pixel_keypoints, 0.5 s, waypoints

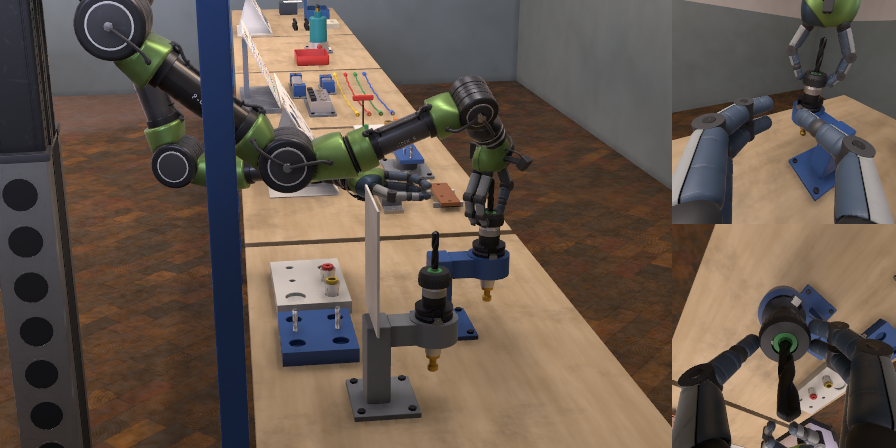R 290 -19 1891, 0 95 32, -66 24 -71, 50, tips 0 -34 145, 12 33 146, -12 34 146. L 169 -62 2013, 91 21 -37, -42 32 -85, 24, tips 0 21 145, 12 -20 146, -12 -20 147. Base. Camera 1640, -1 -94 -33

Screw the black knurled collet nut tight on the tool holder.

R655392499642476501662490499t500504500i500496500m500495500 L528435500579458499587447501t500500500i500500500m500500500 B500500500
